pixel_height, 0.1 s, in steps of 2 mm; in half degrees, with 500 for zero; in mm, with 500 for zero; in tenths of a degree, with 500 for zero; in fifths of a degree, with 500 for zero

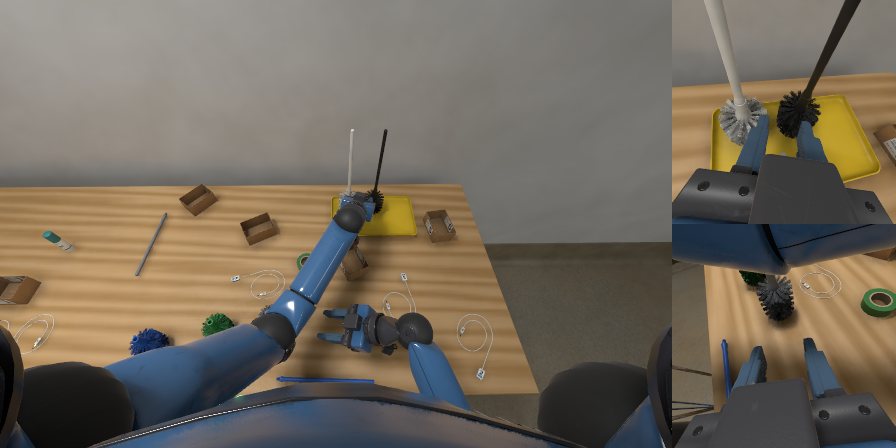R -23 701 181, -82 54 20, 24 0 97, 46. L 89 682 572, 26 56 79, 95 1 -32, 36. Base. Head 0 55. Camera 1641, 0 82 57, 100 0 0

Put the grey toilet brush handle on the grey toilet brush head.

R313319470500490500500 L346200477496495503500 B500500500 E499500
